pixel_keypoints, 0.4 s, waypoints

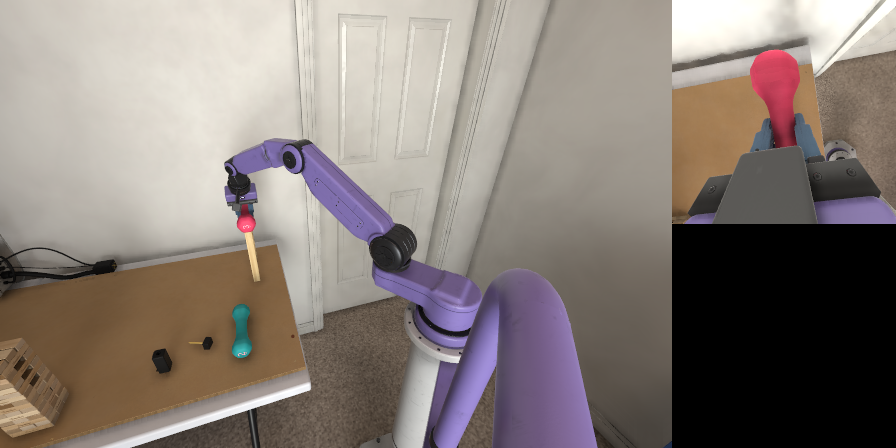R -319 -35 969, -12 63 77, 95 -15 28, 31. Camera 701, 0 -86 -50

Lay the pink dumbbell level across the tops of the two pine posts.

R404447499399486496420482502
